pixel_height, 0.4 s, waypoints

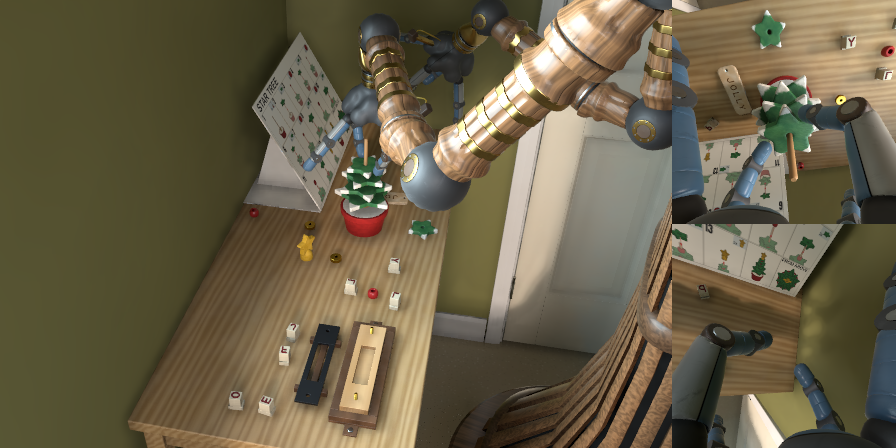R 205 828 1665, -45 78 44, 69 -1 73, 47, tips 0 -33 179, 144 0 160, 0 33 179, -146 0 157. L 73 855 1360, -3 100 -1, 41 0 -91, 56, tips 0 38 179, 141 0 162, 0 -38 179, -144 0 159. Base. Camera 1034, 0 60 80, 100 0 0

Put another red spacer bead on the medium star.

R418083206500500500501t500500500i503500497m500500500r500500500 L369158179500500500528t500523506i493500505m500477505r509500507 B500500500
